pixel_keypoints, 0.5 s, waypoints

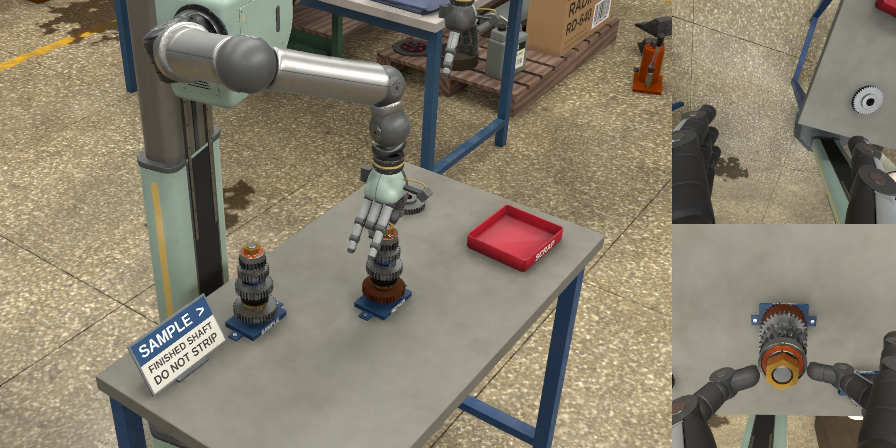R 100 12 1854, 0 83 56, -53 48 -70, 42, tips 0 -31 129, 23 96 135, 0 28 131, -23 95 136. L 299 -407 2295, 0 83 56, -43 51 -75, 126, tips 0 76 145, 23 -74 147, 0 -74 147, -23 -74 147. Base. Camera 2048, 0 -83 -56

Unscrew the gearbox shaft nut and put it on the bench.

R550430501562508489535506513t500501499i500506495m500500500r500507494 L623184500609270500629237500 B500500500
